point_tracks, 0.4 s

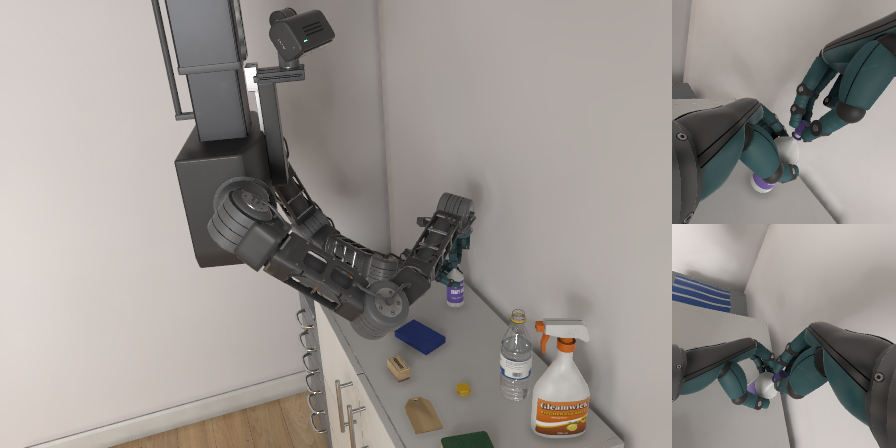R 316 96 1589, 10 90 43, 29 -44 85, 5, tips 14 34 124, 24 54 125, 6 55 125, -10 43 56. L 324 146 1614, 90 43 -1, -22 45 -87, 38, tips 15 -18 124, 21 -70 125, 4 -72 125, -12 -71 121. Base. Camera 955, -9 -89 -44
0: (453.2, 218.2, 1.537)
1: (453.3, 261.3, 1.578)
2: (454.4, 256.7, 1.599)
3: (0.014, 0.034, 0.124)
4: (0.024, 0.054, 0.125)
5: (0.006, 0.055, 0.125)
6: (-0.010, 0.043, 0.056)
10: (414.8, 258.2, 1.616)
11: (454.6, 282.9, 1.590)
12: (455.6, 271.6, 1.639)
13: (0.015, -0.018, 0.124)
14: (0.021, -0.070, 0.125)
15: (0.004, -0.072, 0.125)
16: (-0.012, -0.071, 0.121)
base: (0.000, 0.000, 0.000)

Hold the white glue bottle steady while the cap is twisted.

0: (453.0, 219.5, 1.540)
1: (450.4, 261.3, 1.587)
2: (456.5, 259.1, 1.595)
3: (0.017, 0.047, 0.120)
4: (0.022, 0.048, 0.123)
5: (0.006, 0.048, 0.122)
10: (414.6, 258.2, 1.616)
11: (454.5, 281.3, 1.596)
12: (455.3, 272.9, 1.633)
13: (0.016, -0.031, 0.122)
14: (0.021, -0.061, 0.124)
15: (0.004, -0.069, 0.124)
16: (-0.012, -0.070, 0.121)
